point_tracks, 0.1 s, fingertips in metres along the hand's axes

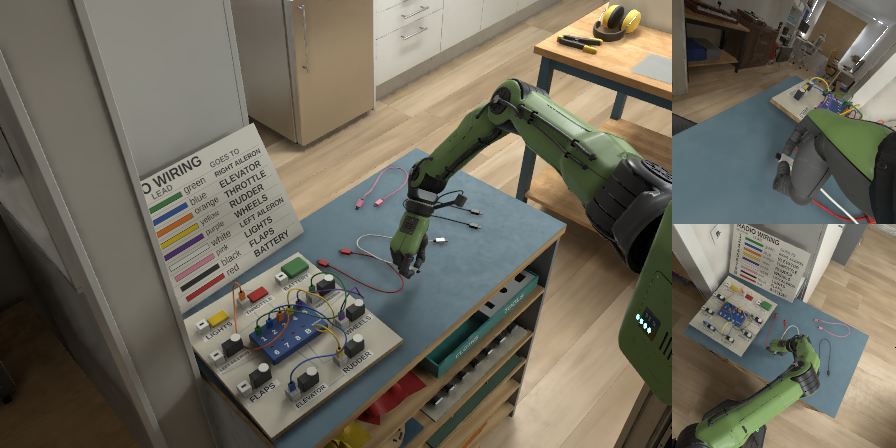R 176 112 1429, 10 82 56, -60 50 -63, 2, tips 18 34 106, 19 58 108, 7 45 64, -10 42 57. Base. Camera 1941, -4 -75 -66
0: (410.2, 229.1, 1.362)
1: (414.6, 269.4, 1.436)
2: (409.5, 274.8, 1.422)
3 thumb: (0.018, 0.034, 0.106)
4 index: (0.019, 0.058, 0.108)
5 middle: (0.007, 0.045, 0.064)
6 ring: (-0.010, 0.042, 0.057)
base: (0.000, 0.000, 0.000)

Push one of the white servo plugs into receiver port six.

0: (408.7, 230.4, 1.353)
1: (413.7, 273.3, 1.420)
2: (408.8, 277.8, 1.407)
3 thumb: (0.018, 0.037, 0.104)
4 index: (0.019, 0.055, 0.106)
6 ring: (-0.010, 0.041, 0.057)
